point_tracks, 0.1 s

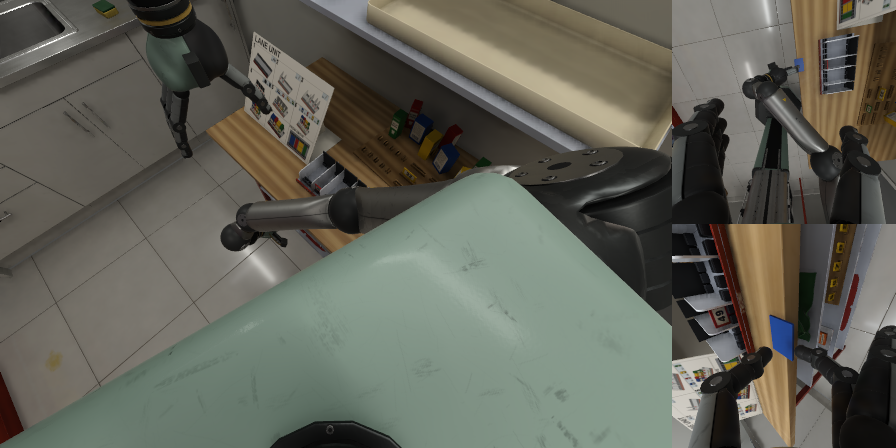R -176 -28 875, 39 -27 88, -47 76 45, 25, tips 0 -23 144, 23 100 131, 0 20 146, -23 102 129. L -189 -171 421, 0 41 91, 86 -47 21, 126, tips 0 76 145, 23 -74 147, 0 -74 147, -23 -74 147. Base. Head -31 66. Camera 819, 0 -40 -91
0: (262.6, 224.4, 0.770)
1: (287.2, 209.9, 0.865)
2: (282.4, 219.8, 0.885)
3: (0.000, -0.023, 0.144)
4: (0.023, 0.100, 0.131)
5: (0.000, 0.020, 0.146)
6: (-0.023, 0.102, 0.129)
10: (183.2, 46.4, 0.312)
11: (262.4, 105.2, 0.437)
12: (179.7, 138.7, 0.406)
13: (0.000, 0.076, 0.145)
14: (0.023, -0.074, 0.147)
15: (0.000, -0.074, 0.147)
16: (-0.023, -0.074, 0.147)
base: (0.000, 0.000, 0.000)
head: (-0.543, 1.151)

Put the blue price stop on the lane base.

0: (263.6, 227.9, 0.775)
1: (286.5, 210.9, 0.869)
2: (283.6, 220.6, 0.888)
3: (0.000, -0.020, 0.144)
4: (0.023, 0.103, 0.129)
5: (0.000, 0.018, 0.146)
6: (-0.023, 0.102, 0.128)
10: (183.1, 46.5, 0.312)
11: (262.2, 105.3, 0.437)
12: (179.5, 138.8, 0.406)
